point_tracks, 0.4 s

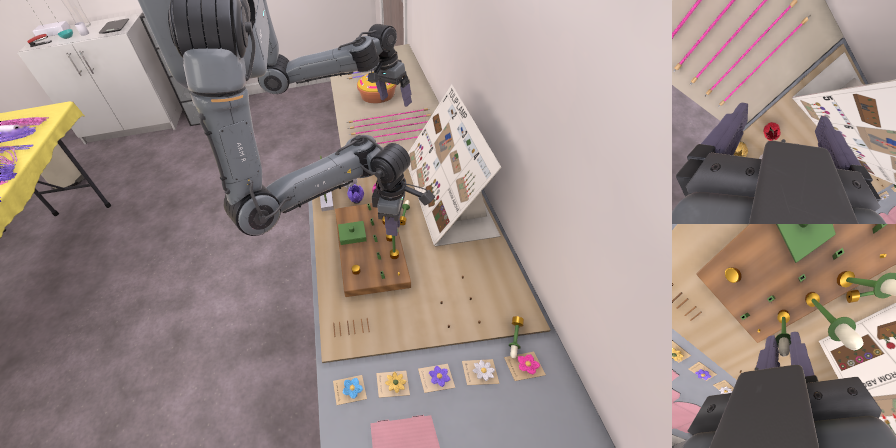R 147 7 1032, 13 68 72, 29 -72 63, 19. L 199 -420 1331, 30 64 71, 66 40 -64, 94. Base. Camera 928, -13 -68 -72
0: (390.6, 191.6, 0.945)
1: (390.5, 231.4, 1.019)
2: (393.6, 220.3, 1.044)
10: (387.1, 64.1, 1.246)
11: (407.8, 100.7, 1.295)
12: (382.0, 93.8, 1.368)
base: (0.000, 0.000, 0.000)

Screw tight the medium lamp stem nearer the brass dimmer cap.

0: (390.6, 191.6, 0.945)
1: (392.2, 232.6, 1.016)
2: (391.8, 219.3, 1.047)
10: (387.1, 63.9, 1.246)
11: (407.8, 100.5, 1.295)
12: (382.0, 93.6, 1.368)
